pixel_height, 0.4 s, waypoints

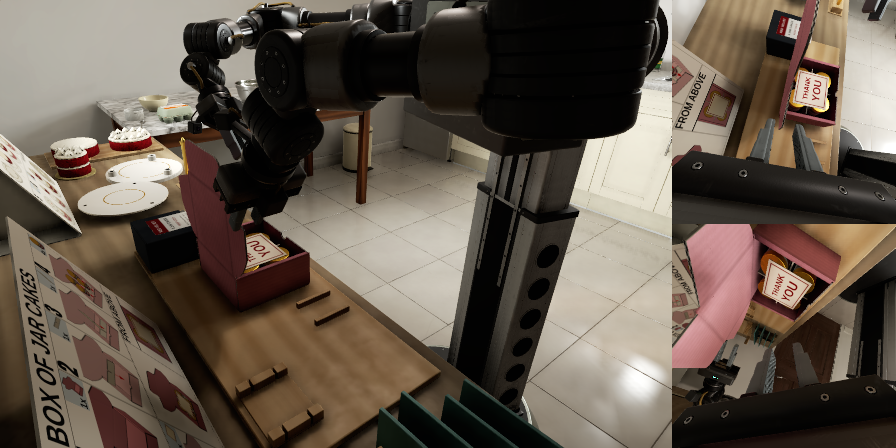R -188 284 848, 46 65 -60, 36 49 80, 26. L -132 296 584, -35 82 45, 79 0 61, 26. Base. Camera 528, 1 46 89, 100 -1 0

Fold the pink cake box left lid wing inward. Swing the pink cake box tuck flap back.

R205144273487524426500 L245218232 B500500500
